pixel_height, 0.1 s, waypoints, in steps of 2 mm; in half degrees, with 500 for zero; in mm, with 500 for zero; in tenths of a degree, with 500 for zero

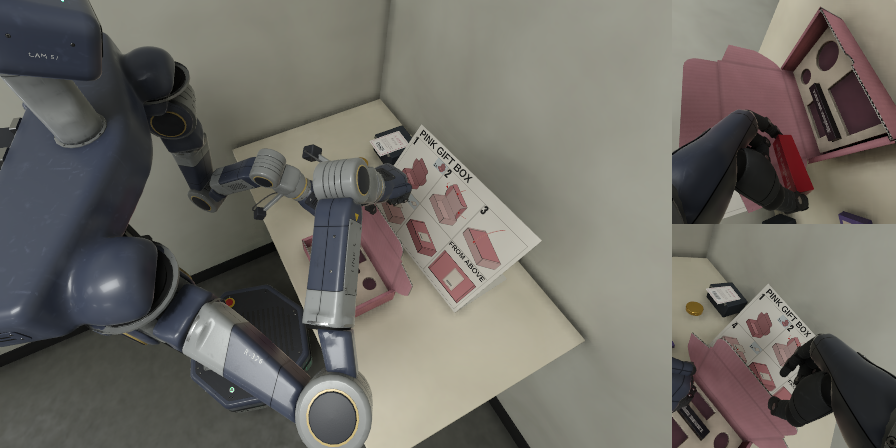R 85 596 423, 6 100 6, 69 -8 72, 17, tips 15 25 125, 15 69 125, 6 44 74, -9 41 66, -22 39 59. L -18 775 514, 31 83 46, -73 -11 68, 53, tips 15 0 125, 15 -90 125, 6 -45 63, -11 -43 56, -22 -42 51. Base. Camera 1779, -1 85 53, 100 1 0

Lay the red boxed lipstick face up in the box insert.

R379201591501501500499t500499500i500499500m500500500r500500500l500500500 L339219496497510498485t501489501i500511500m500500500r500501500l501500500 B500500500
